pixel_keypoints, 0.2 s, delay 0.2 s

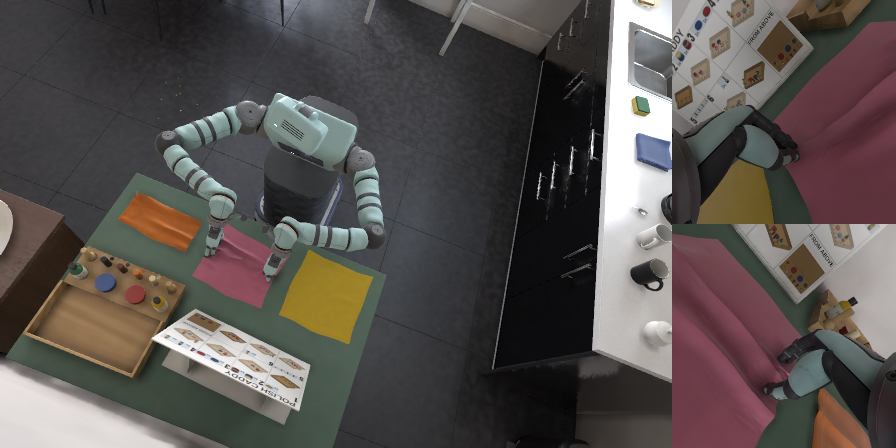R -419 84 1442, -19 42 89, -34 82 -46, 39, tips 13 17 105, 17 64 106, 4 73 106. L -230 171 1416, -20 43 88, 34 -81 47, 0, tips 13 -29 104, 18 -40 105, 4 -43 103. Base. Camera 2214, 19 -41 -89

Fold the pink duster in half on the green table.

R378515501383528499377543503t500499499i501500499m500489500 L435556500434570500431577500t503473488i497519490m500503499 B500500500
